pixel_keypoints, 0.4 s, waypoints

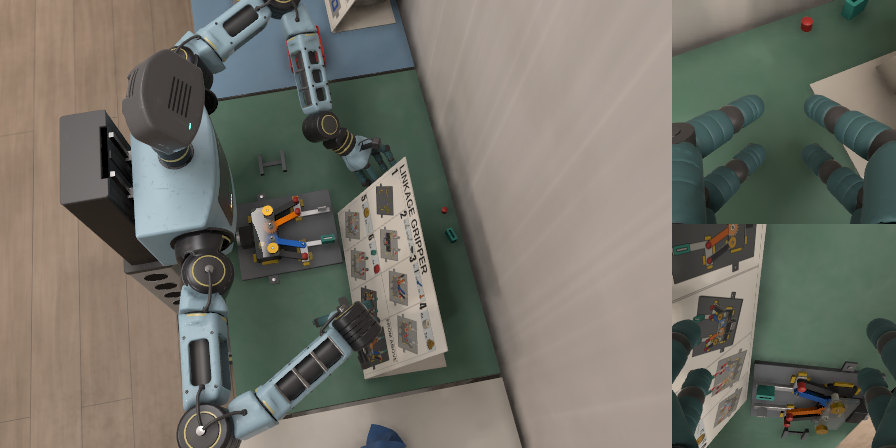R 21 207 1235, -7 12 99, -94 32 -11, 103, tips 19 -60 131, 19 59 131, -19 60 131, -19 -60 131. L 125 -128 1442, 73 43 54, -27 89 -36, 24, tips 19 20 131, 19 -20 131, -19 -20 131, -19 20 131. Base. Camera 1371, -2 -37 -93

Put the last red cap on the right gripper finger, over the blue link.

R514646500536628501481658500t500500500i500501500m500501500r500500500 L575415507607468481614451479i500500500m500500500r500500500 B500500500
